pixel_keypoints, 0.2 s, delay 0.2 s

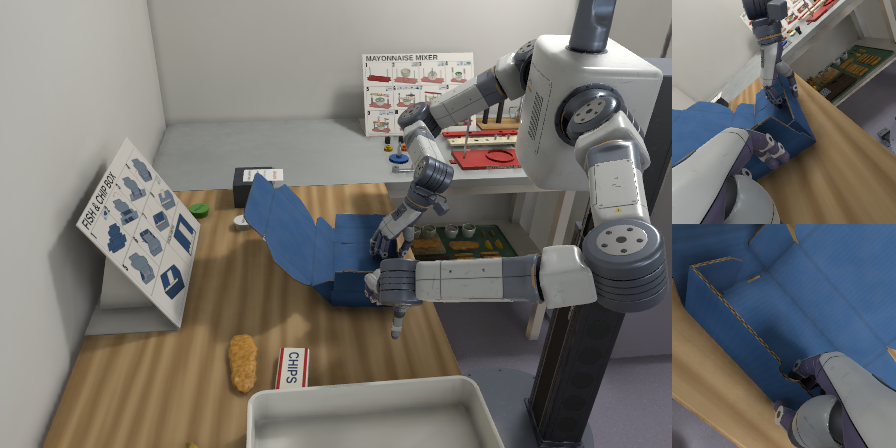R 159 80 1378, 18 81 55, -97 25 -6, 0, tips 19 55 118, 23 71 122, 5 70 122, -13 107 120, -28 99 105. L 110 173 1109, -2 76 65, 5 65 -76, 79, tips 15 1 125, 24 -92 126, 6 -92 126, -10 -40 66, -21 -39 59. Base. Camera 797, 1 -86 -51

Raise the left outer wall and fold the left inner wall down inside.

R552494507565552505560554506t501519486i500499500m500501500r504490504l500501500 L546561503543637527542592502t500484499i500514499m500511500r500500501l500500500 B500500500
